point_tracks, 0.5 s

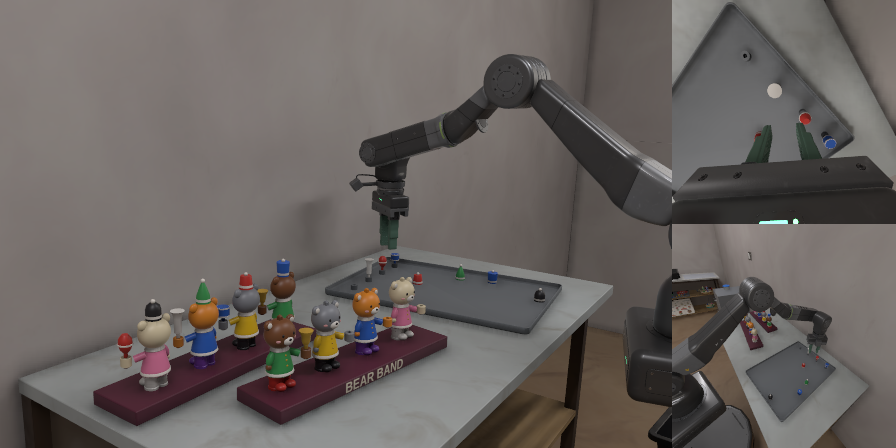R 128 45 1556, -2 98 20, -35 -20 92, 34. Base. Camera 458, 2 -98 -21
0: (389.1, 192.6, 1.531)
1: (392.2, 243.9, 1.531)
2: (382.7, 238.9, 1.581)
base: (0.000, 0.000, 0.000)

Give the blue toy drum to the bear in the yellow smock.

0: (396.1, 195.5, 1.630)
1: (398.8, 243.6, 1.630)
2: (389.7, 238.9, 1.680)
